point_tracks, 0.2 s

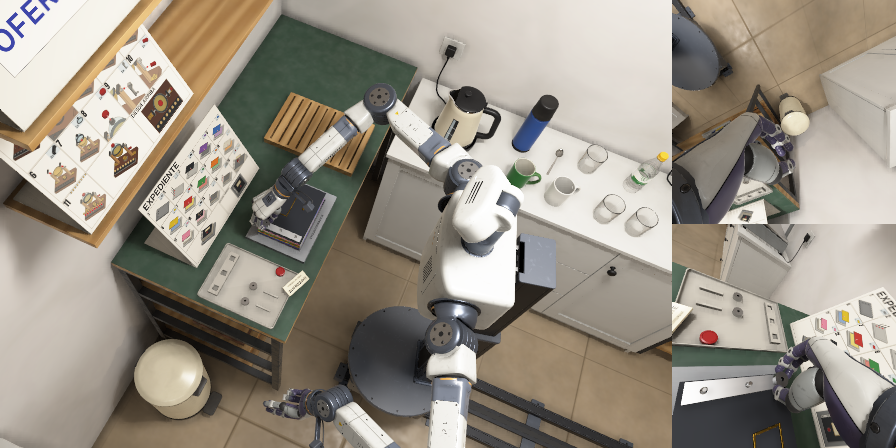R -220 -5 1799, -14 45 88, -83 43 -35, 16, tips 15 31 124, 24 62 125, 5 62 125, -10 41 59, -21 40 53. L -172 473 1481, -96 -7 28, -21 -48 -85, 10, tips 15 -34 124, 24 -59 125, 7 -60 125, -10 -40 66, -21 -39 59. Camera 1703, 10 -45 -89
0: (266.7, 203.4, 1.692)
1: (270.4, 219.0, 1.805)
2: (260.5, 223.9, 1.792)
3: (0.015, 0.031, 0.124)
4: (0.024, 0.062, 0.125)
5: (0.005, 0.062, 0.125)
6: (-0.010, 0.041, 0.059)
7: (-0.021, 0.040, 0.053)
10: (312.7, 412.0, 1.447)
11: (267.4, 403.2, 1.468)
12: (271.0, 405.5, 1.494)
13: (0.015, -0.034, 0.124)
14: (0.024, -0.059, 0.125)
15: (0.007, -0.060, 0.125)
16: (-0.010, -0.040, 0.066)
17: (-0.021, -0.039, 0.059)

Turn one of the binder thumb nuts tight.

0: (266.7, 204.1, 1.691)
1: (268.8, 220.9, 1.800)
2: (262.2, 222.6, 1.795)
3: (0.017, 0.037, 0.122)
4: (0.023, 0.058, 0.124)
5: (0.006, 0.059, 0.123)
6: (-0.010, 0.042, 0.057)
7: (-0.021, 0.041, 0.051)
10: (312.7, 412.1, 1.447)
11: (267.3, 403.3, 1.468)
12: (270.9, 405.6, 1.493)
15: (0.006, -0.060, 0.125)
16: (-0.010, -0.040, 0.065)
